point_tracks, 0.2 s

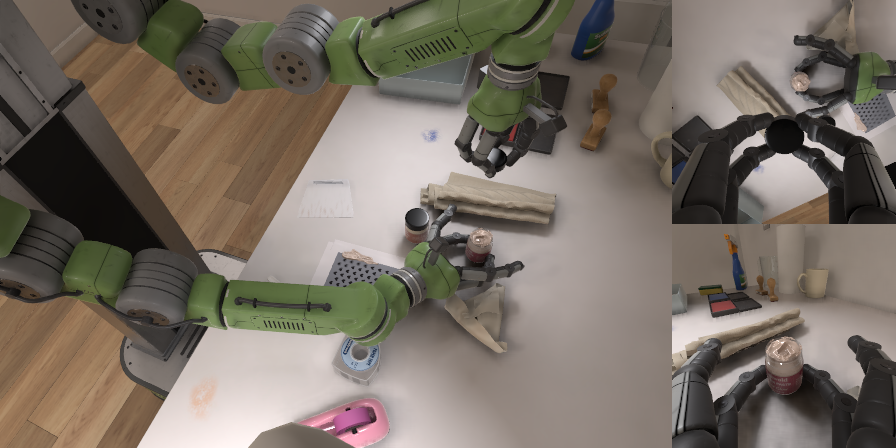R 244 34 801, 81 -40 44, 59 62 -52, 126, tips 18 -74 147, 18 75 145, -18 25 149, -18 -25 149. L 236 -101 707, 11 57 82, -86 47 -21, 21, tips 19 19 145, 18 -18 145, -18 -16 145, -18 17 145. Camera 736, -12 -57 -81
0: (426.7, 273.7, 0.748)
1: (447.1, 216.4, 0.839)
2: (510.6, 271.6, 0.763)
3: (0.018, -0.074, 0.147)
4: (0.018, 0.075, 0.145)
5: (-0.018, 0.025, 0.149)
6: (-0.018, -0.025, 0.149)
10: (505.9, 93.3, 0.610)
11: (480.6, 162.2, 0.703)
12: (501.8, 150.4, 0.712)
13: (0.019, 0.019, 0.145)
14: (0.018, -0.018, 0.145)
15: (-0.018, -0.016, 0.145)
16: (-0.018, 0.017, 0.145)

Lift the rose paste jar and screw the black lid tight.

0: (426.7, 273.7, 0.748)
1: (447.1, 216.5, 0.839)
2: (510.6, 271.6, 0.763)
3: (0.018, -0.079, 0.145)
4: (0.018, 0.080, 0.143)
5: (-0.018, 0.013, 0.147)
6: (-0.018, -0.012, 0.146)
10: (506.1, 93.4, 0.610)
11: (484.6, 160.1, 0.705)
12: (498.1, 152.6, 0.710)
13: (0.017, -0.008, 0.131)
14: (0.021, 0.021, 0.121)
15: (-0.015, 0.019, 0.125)
16: (-0.015, -0.020, 0.123)
